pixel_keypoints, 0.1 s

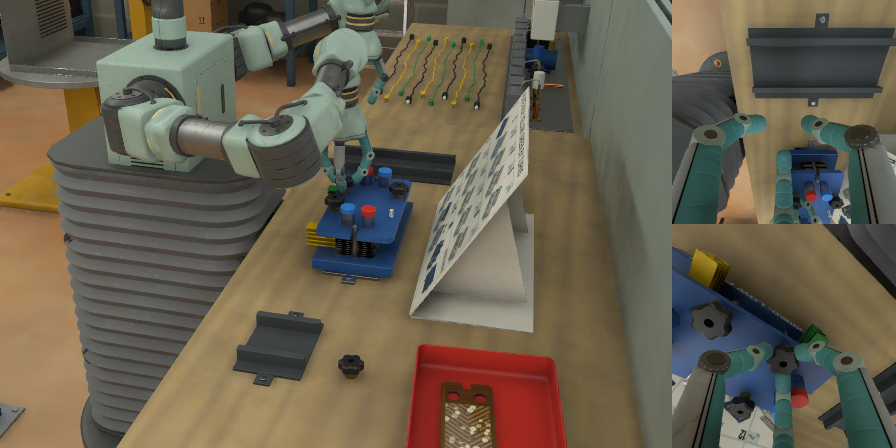R 14 -85 1451, 2 87 48, 14 -48 86, 27, tips 0 -22 146, 17 11 145, -20 11 146. L 47 -267 1652, -1 89 45, 96 -12 27, 43, tips 0 29 147, 26 -15 146, -25 -15 146. Base. Camera 692, 1 -89 -46

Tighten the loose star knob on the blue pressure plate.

R505341500506435505508424496t500524487i472484479m530482478 L522229500536311500506314499t500501500i500500500m500500500 B500500500
